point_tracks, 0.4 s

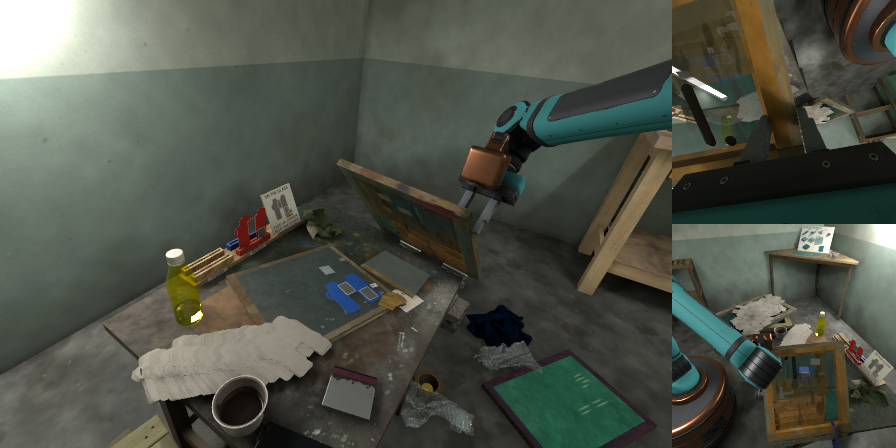R 263 -1 652, -51 86 -2, 70 40 -59, 34. Camera 569, 6 -85 -52
0: (495.9, 171.4, 0.655)
1: (453.6, 217.4, 0.668)
2: (478.9, 228.2, 0.637)

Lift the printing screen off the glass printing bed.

0: (504.4, 164.5, 0.670)
1: (464.7, 208.7, 0.671)
2: (484.7, 216.8, 0.646)
